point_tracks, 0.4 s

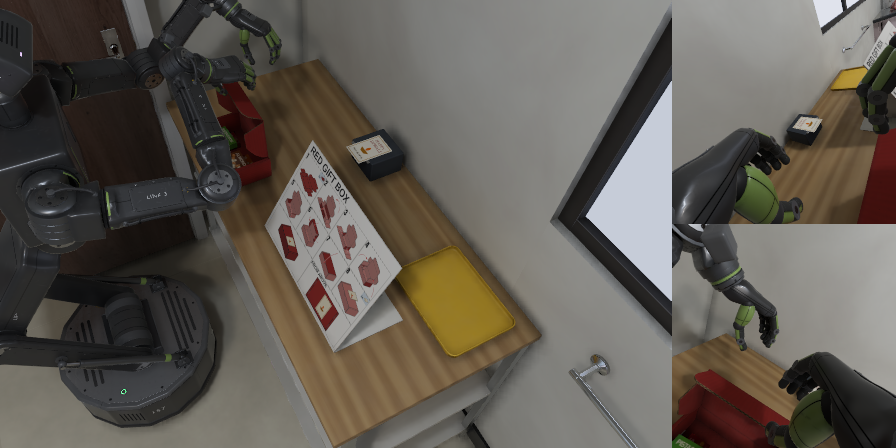R -267 -362 1400, 5 33 94, 81 -57 15, 44, tips 15 18 124, 21 77 126, 4 77 125, -13 77 121, -28 79 109. L -208 -463 1508, 13 77 62, -97 -2 23, 44, tips 15 -17 124, 21 -76 125, 4 -77 125, -12 -77 121, -27 -79 109. Base. Camera 1188, 3 -61 -79
0: (221.4, 56.1, 1.286)
1: (222.7, 91.1, 1.395)
2: (243.3, 78.1, 1.405)
3: (0.015, 0.018, 0.124)
4: (0.021, 0.077, 0.126)
5: (0.004, 0.077, 0.125)
6: (-0.013, 0.077, 0.121)
7: (-0.028, 0.079, 0.109)
10: (251.3, 15.5, 1.434)
11: (250.3, 59.3, 1.516)
12: (271.7, 58.2, 1.501)
13: (0.015, -0.017, 0.124)
14: (0.021, -0.076, 0.125)
15: (0.004, -0.077, 0.125)
16: (-0.012, -0.077, 0.121)
17: (-0.027, -0.079, 0.109)
base: (0.000, 0.000, 0.000)

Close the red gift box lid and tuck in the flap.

0: (223.0, 39.5, 1.321)
1: (223.0, 74.8, 1.429)
2: (243.5, 62.9, 1.440)
3: (0.015, 0.017, 0.124)
4: (0.021, 0.077, 0.125)
5: (0.004, 0.076, 0.125)
10: (257.5, 12.1, 1.469)
11: (253.9, 54.3, 1.552)
12: (273.7, 56.0, 1.531)
13: (0.015, -0.018, 0.124)
